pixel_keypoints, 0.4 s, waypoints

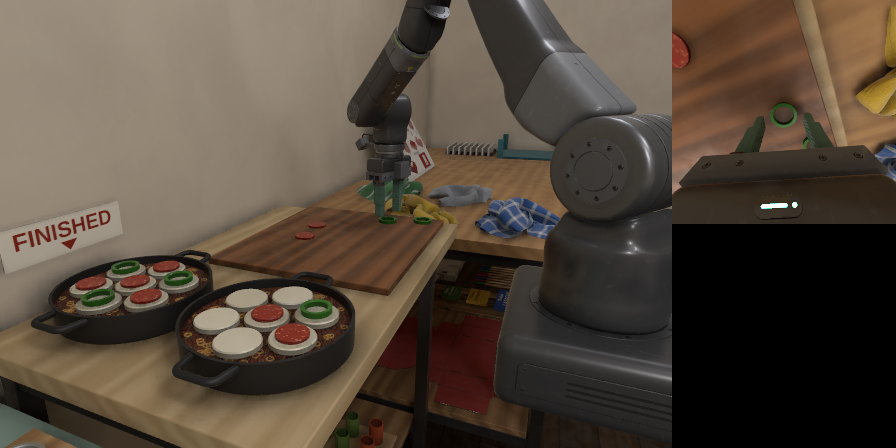R 123 -36 1065, 1 96 29, 68 -22 70, 55. Base. Camera 320, -1 -96 -29

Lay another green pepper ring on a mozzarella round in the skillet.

R552412504542492507559483502 B500500500
